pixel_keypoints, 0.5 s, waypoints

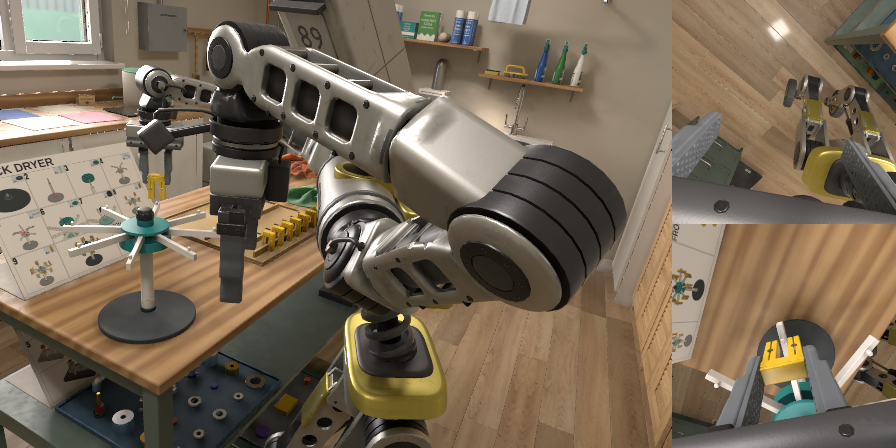R -400 -103 1085, -11 92 38, 98 4 19, 35. L -103 41 523, -11 92 37, -4 -38 93, 110. Base. Camera 631, 11 -92 -37

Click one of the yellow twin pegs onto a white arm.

R320362507316441509326442503 L409392501412518501394600501 B500500500
